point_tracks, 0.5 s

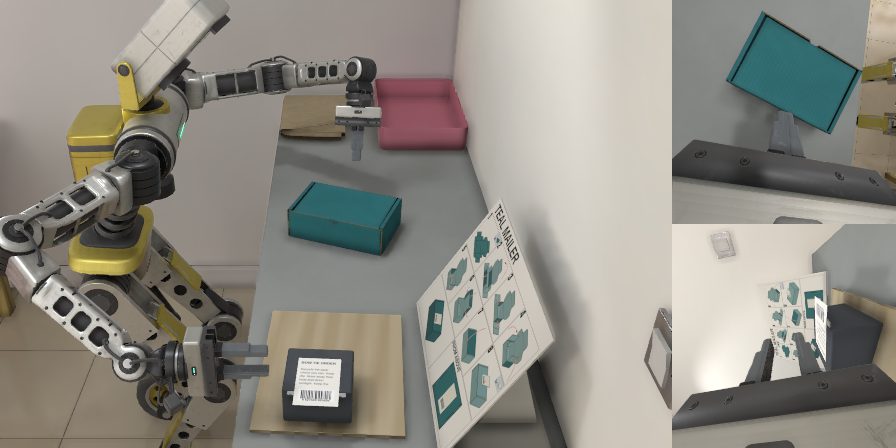R -123 225 1236, 100 -1 1, 1 88 48, 30. L 51 -168 1851, -5 99 13, -99 -6 9, 0. Base. Camera 1001, 0 -85 -53
0: (187.2, 360.7, 1.235)
1: (259.4, 347.7, 1.224)
2: (261.0, 371.7, 1.248)
10: (358.0, 105.8, 1.836)
11: (351.6, 154.8, 1.852)
12: (359.6, 155.2, 1.850)
base: (0.000, 0.000, 0.000)

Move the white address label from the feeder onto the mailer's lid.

0: (192.0, 393.7, 1.261)
1: (262.4, 385.6, 1.243)
2: (263.7, 407.3, 1.270)
10: (358.3, 105.7, 1.836)
11: (351.9, 154.7, 1.852)
12: (360.0, 155.1, 1.850)
